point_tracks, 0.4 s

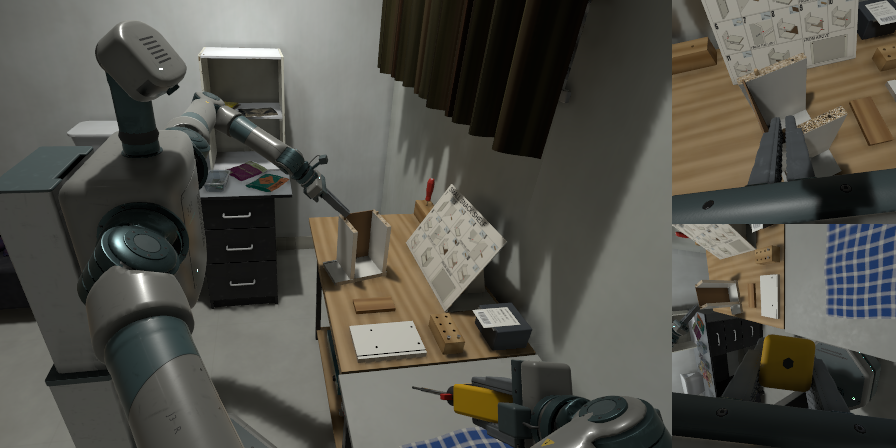R 214 258 606, -14 25 96, -6 96 -26, 42. L 31 -41 1433, 68 61 41, 7 50 -86, 6. Base. Camera 909, 4 -87 -50
0: (531.1, 416.9, 0.491)
1: (481.6, 377.9, 0.614)
2: (482.8, 423.5, 0.598)
10: (319.8, 188.5, 1.384)
11: (344.4, 212.9, 1.421)
12: (343.7, 209.3, 1.444)
base: (0.000, 0.000, 0.000)

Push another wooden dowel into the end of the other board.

0: (531.5, 416.7, 0.491)
1: (482.0, 381.3, 0.613)
2: (483.0, 419.6, 0.599)
10: (319.8, 188.7, 1.384)
11: (344.5, 213.8, 1.417)
12: (343.5, 208.8, 1.448)
